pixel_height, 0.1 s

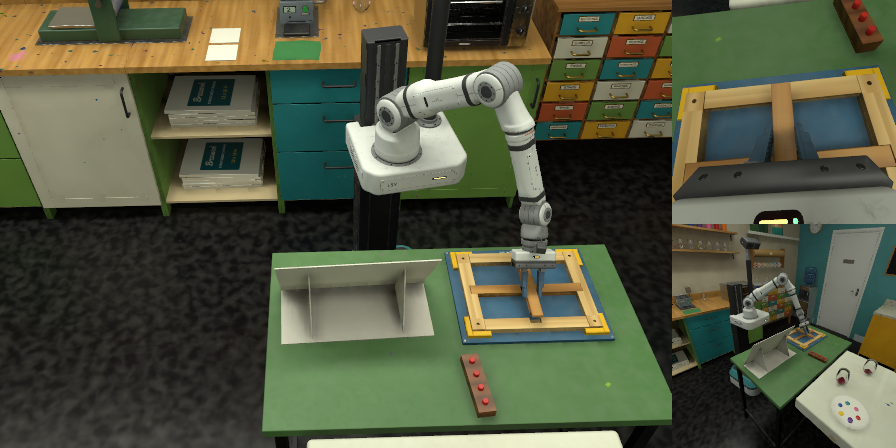R 535 1407 1163, 0 82 -58, -100 -1 -1, 29. Base. Camera 1470, -1 70 72, 100 1 0

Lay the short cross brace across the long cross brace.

R531293058500497499485 B500500500
